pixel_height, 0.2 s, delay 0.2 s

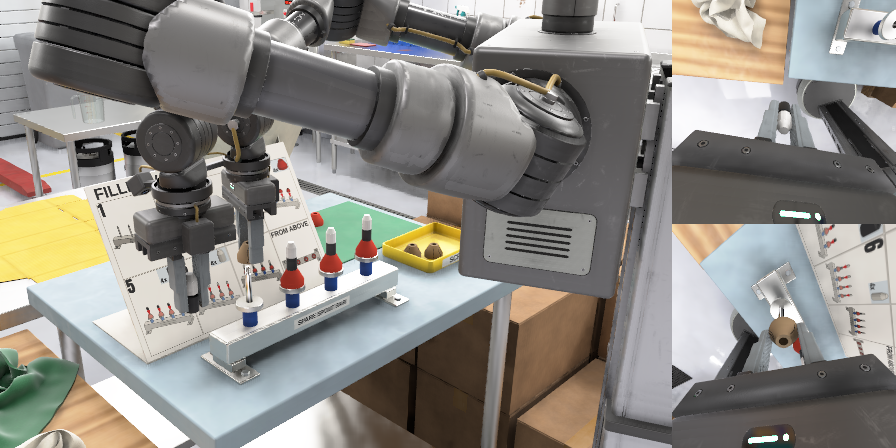R -133 431 991, 0 100 0, -46 0 89, 36. L -181 403 775, 0 100 0, 81 0 59, 17. Base. Camera 615, 0 36 93, 100 0 0

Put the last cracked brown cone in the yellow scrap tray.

R285219210500500500489 L191297213500500500491 B500500500
